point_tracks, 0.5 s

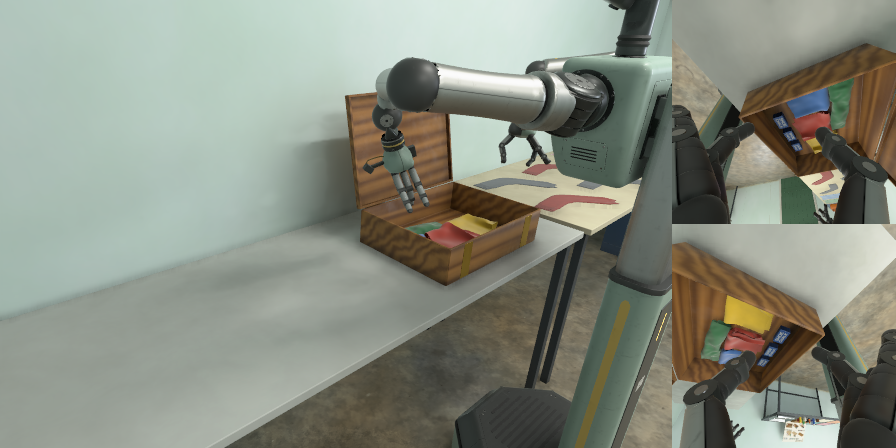R 643 -226 1601, -16 99 6, 95 17 -27, 65, tips 0 -43 145, 23 102 129, 0 40 147, -23 100 132. L 193 -85 1260, 27 81 51, -22 -47 86, 70, tips 0 46 145, 23 -101 130, 0 -42 147, -23 -103 129. Base. Camera 684, 2 -91 -41
0: (521.8, 125.8, 1.594)
1: (503.1, 157.9, 1.612)
2: (528.3, 161.1, 1.589)
3: (0.000, -0.043, 0.145)
4: (0.023, 0.102, 0.129)
5: (0.000, 0.040, 0.147)
6: (-0.023, 0.100, 0.132)
10: (395.2, 154.6, 1.199)
11: (398.4, 186.4, 1.299)
12: (409.8, 199.6, 1.221)
13: (0.000, 0.046, 0.145)
14: (0.023, -0.101, 0.130)
15: (0.000, -0.042, 0.147)
16: (-0.023, -0.103, 0.129)
base: (0.000, 0.000, 0.000)

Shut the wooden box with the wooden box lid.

0: (524.0, 120.3, 1.630)
1: (504.4, 150.8, 1.647)
2: (527.9, 153.3, 1.603)
3: (0.000, -0.041, 0.145)
4: (0.023, 0.103, 0.129)
5: (0.000, 0.039, 0.147)
6: (-0.023, 0.103, 0.129)
10: (384.2, 151.8, 1.189)
11: (388.7, 182.9, 1.289)
12: (406.0, 191.5, 1.227)
13: (0.000, 0.041, 0.145)
14: (0.023, -0.103, 0.129)
15: (0.000, -0.034, 0.147)
16: (-0.023, -0.102, 0.130)
